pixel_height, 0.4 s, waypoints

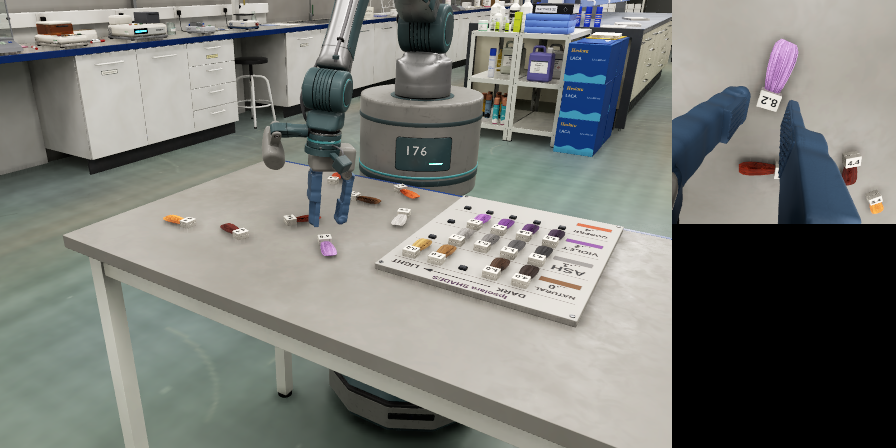R -36 423 1024, -9 100 -3, -97 -9 -24, 35. Base. Camera 478, 0 39 92, 100 0 0

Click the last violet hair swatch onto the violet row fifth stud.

R317237013500507500500 B500500500
